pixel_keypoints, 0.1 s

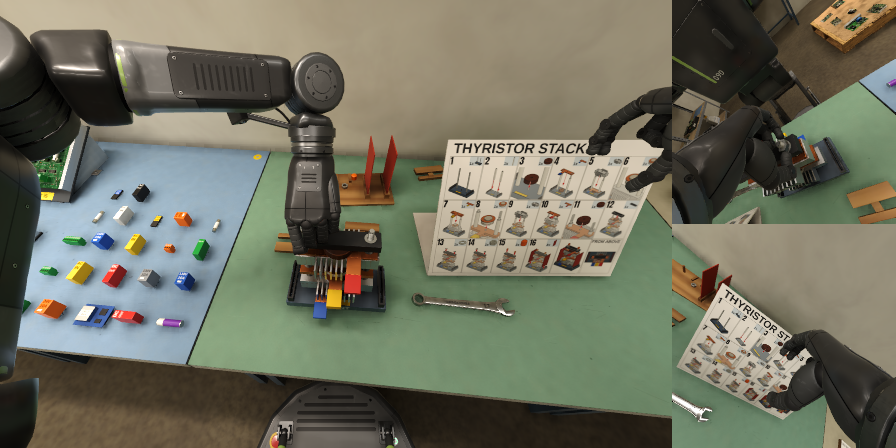R 403 -87 378, 0 61 79, 0 -79 61, 62, tips 15 8 124, 23 85 125, 6 85 126, -10 41 66, -21 39 59. L -50 20 443, 0 61 79, 2 -79 61, 11, tips 17 -29 106, 18 -66 108, 7 -44 74, -10 -40 66, -21 -39 59. Base. Head 0 48. Camera 561, 0 -62 -79

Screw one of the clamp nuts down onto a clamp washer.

R865276499800439495760380503t500500500r500500499l500500499 L462437501465506498474525502t500500500i500500500m500500499r500500499l499500500 B500500500 E501500
